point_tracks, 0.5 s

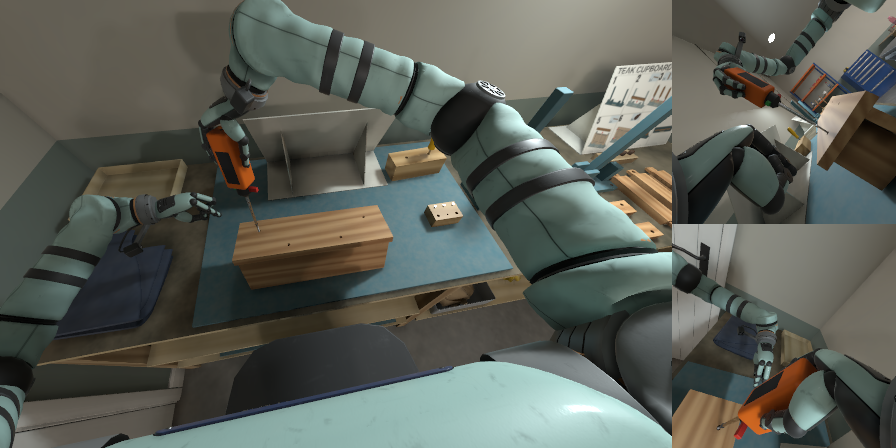R -194 -118 412, -3 73 69, -97 -19 16, 35, tips 11 12 104, 20 59 106, 2 59 106. L -288 -24 542, 58 23 78, -72 59 36, 0, tips 18 -37 68, 15 -39 104, 5 -36 63. Base. Head -10 52. Camera 595, 1 -56 -83
0: (206.2, 83.8, 0.330)
1: (243.3, 161.2, 0.408)
2: (216.5, 156.8, 0.416)
3: (0.011, 0.012, 0.104)
4: (0.020, 0.059, 0.106)
5: (0.002, 0.059, 0.106)
10: (156.4, 196.9, 0.448)
11: (213.9, 215.5, 0.545)
12: (218.2, 210.4, 0.538)
13: (0.018, -0.037, 0.068)
14: (0.015, -0.039, 0.104)
15: (0.005, -0.036, 0.063)
base: (0.000, 0.000, 0.000)
head: (-0.176, 0.908)

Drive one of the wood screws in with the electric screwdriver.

0: (207.4, 86.7, 0.332)
1: (240.3, 162.4, 0.412)
2: (221.2, 159.3, 0.418)
3: (0.016, 0.060, 0.083)
4: (0.017, 0.032, 0.094)
5: (0.004, 0.031, 0.089)
10: (156.3, 196.9, 0.448)
11: (213.9, 215.5, 0.545)
12: (218.2, 210.5, 0.538)
14: (0.014, -0.040, 0.105)
head: (-0.173, 0.907)
